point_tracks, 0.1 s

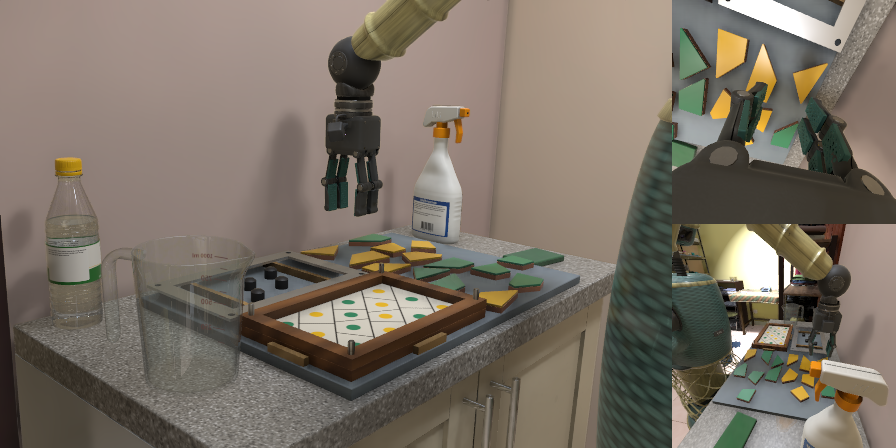R 26 -38 1168, -2 98 22, -76 -16 63, 53. Camera 339, 3 -97 -23
0: (351.9, 130.5, 1.142)
1: (366.9, 203.9, 1.145)
2: (334.0, 198.2, 1.191)

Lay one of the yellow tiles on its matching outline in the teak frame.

0: (334.0, 143.6, 1.141)
1: (346.4, 217.6, 1.141)
2: (317.8, 210.5, 1.193)
